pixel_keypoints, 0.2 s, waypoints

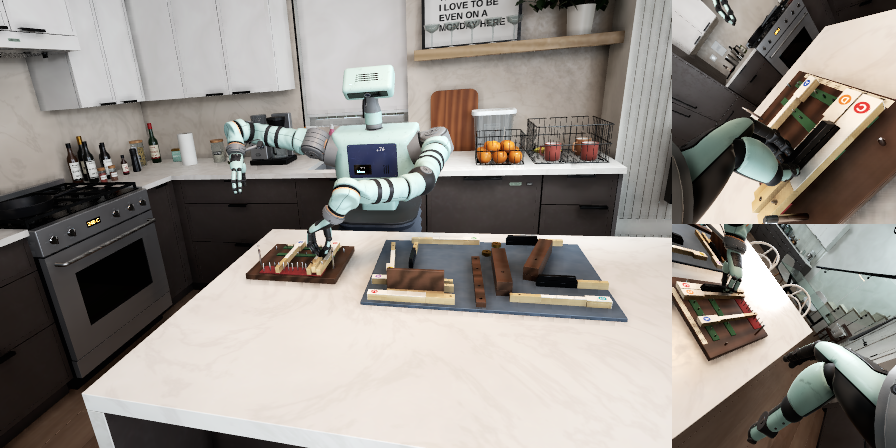R -321 -124 1449, 8 94 33, -2 33 -94, 81, tips 13 -10 103, 20 89 104, 5 90 105. L -42 81 1257, 10 95 31, 95 0 -31, 6, tips 12 -30 105, 20 -49 105, 5 -48 105. Base. Camera 1450, -8 -94 -33

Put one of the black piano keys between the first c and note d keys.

R400391500408439500402450500t500500499i500500500m500500500 L480482501488540501483540499t501489497i500503499m499507497 B500500500
